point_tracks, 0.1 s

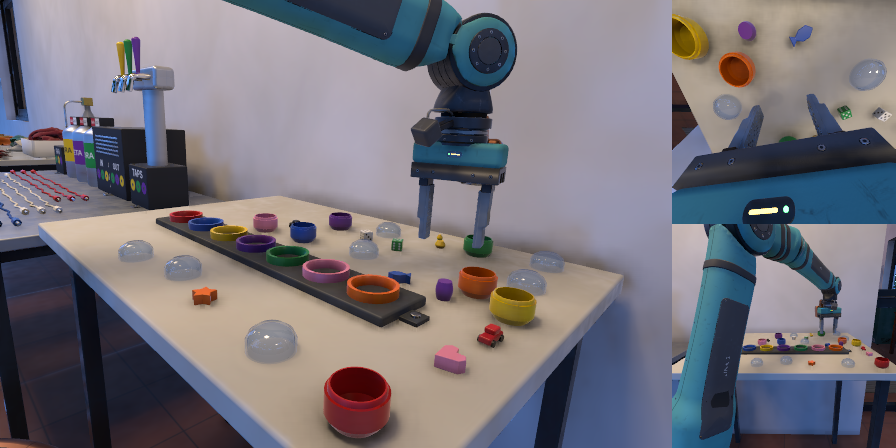R 155 13 551, -4 97 23, -86 -15 49, 62. Camera 191, 4 -97 -23
0: (459.6, 142.0, 0.523)
1: (481.1, 237.7, 0.531)
2: (420.7, 227.7, 0.571)

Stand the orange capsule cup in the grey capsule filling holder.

0: (468.2, 132.9, 0.503)
1: (490.4, 232.5, 0.510)
2: (427.1, 222.6, 0.551)
